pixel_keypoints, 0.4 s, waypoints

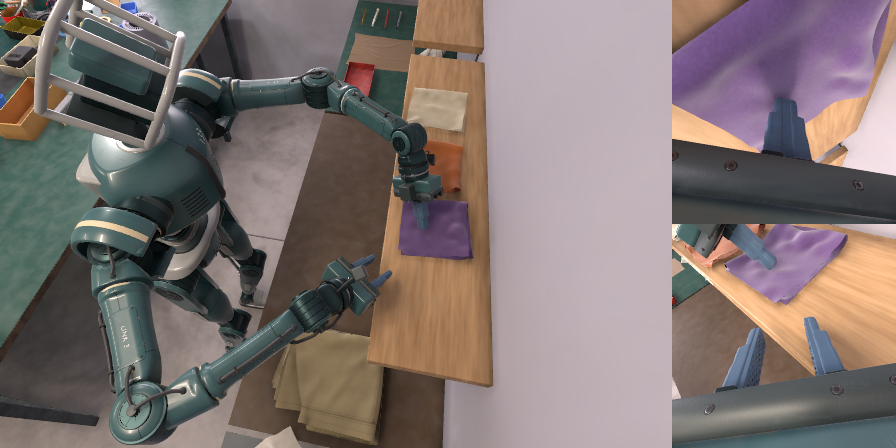R 92 96 807, 66 -29 69, 68 63 -38, 40. L 211 -2 895, 24 89 39, 61 18 -77, 0. Base. Camera 1929, 0 -53 -85

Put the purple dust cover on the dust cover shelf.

R505598500 L572428501585498499576495505 B500500500
